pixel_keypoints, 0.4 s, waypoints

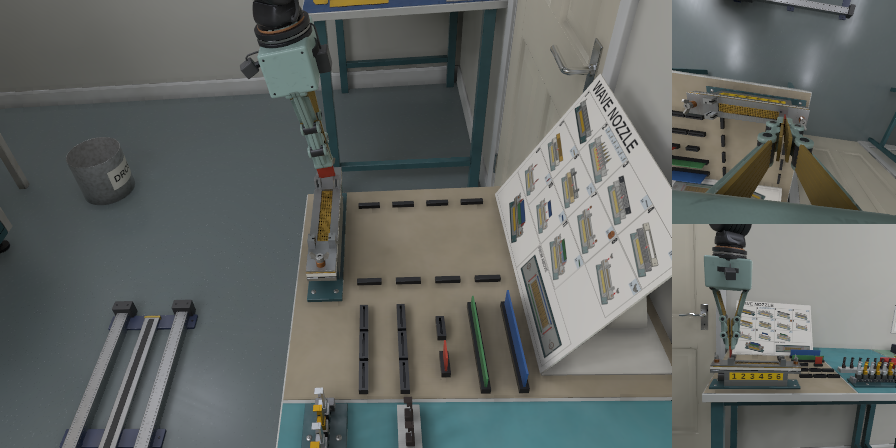R -27 -128 1061, 23 72 65, 4 -68 74, 2. Camera 766, -9 -74 -67

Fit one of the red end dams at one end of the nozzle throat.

R468315499484402501484393498
